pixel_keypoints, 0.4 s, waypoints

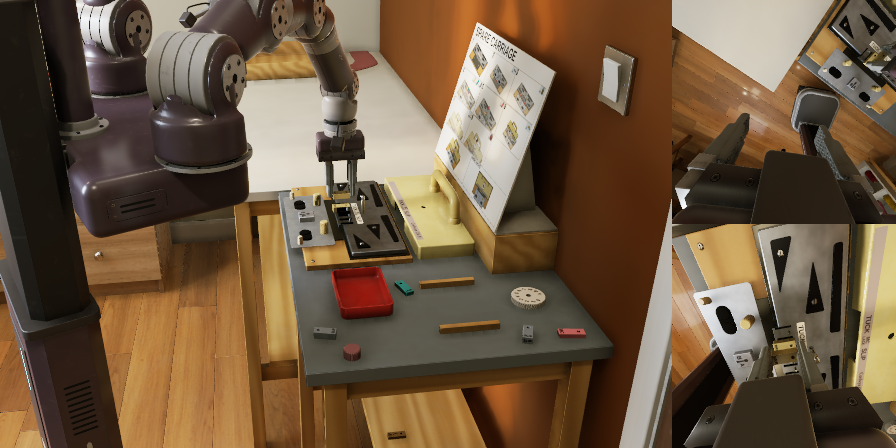R 10 -73 1530, 1 90 44, 99 -7 11, 35. L -228 -313 1552, 1 90 44, 52 37 -77, 94. Base. Camera 688, -1 -90 -45

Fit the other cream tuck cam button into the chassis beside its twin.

R502371517492451517514449516 L389194500
